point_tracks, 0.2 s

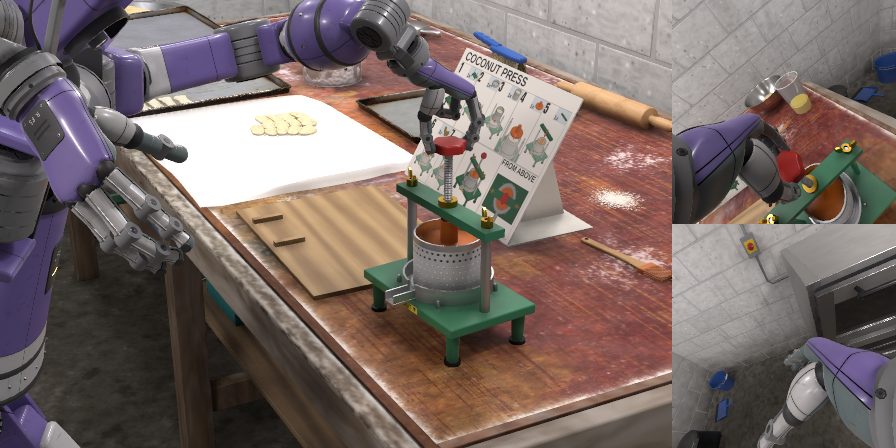R -136 -23 950, 75 42 51, 11 68 -72, 96, tips 15 -12 123, 21 106 124, 4 106 125, -13 107 122. L 171 -123 1692, 2 91 40, -94 15 -29, 44, tips 16 -16 125, 24 -75 125, 6 -75 125, -10 -40 61. Base. Camera 1678, -3 -92 -40
0: (50.6, 129.3, 0.889)
1: (174.3, 152.0, 0.992)
2: (175.0, 242.8, 0.908)
3: (0.015, -0.012, 0.123)
4: (0.021, 0.106, 0.124)
5: (0.004, 0.106, 0.125)
6: (-0.013, 0.107, 0.122)
10: (449.9, 64.6, 1.643)
11: (429.0, 144.5, 1.682)
12: (467.5, 139.0, 1.701)
13: (0.016, -0.016, 0.125)
14: (0.024, -0.075, 0.125)
15: (0.006, -0.075, 0.125)
16: (-0.010, -0.040, 0.061)
base: (0.000, 0.000, 0.000)

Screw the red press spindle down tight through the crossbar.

0: (51.2, 128.9, 0.889)
1: (174.9, 151.9, 0.992)
2: (175.5, 242.6, 0.908)
10: (450.3, 65.1, 1.644)
11: (432.4, 141.9, 1.696)
12: (465.0, 143.1, 1.688)
13: (0.016, -0.036, 0.120)
14: (0.022, -0.065, 0.124)
15: (0.006, -0.065, 0.123)
16: (-0.010, -0.041, 0.058)
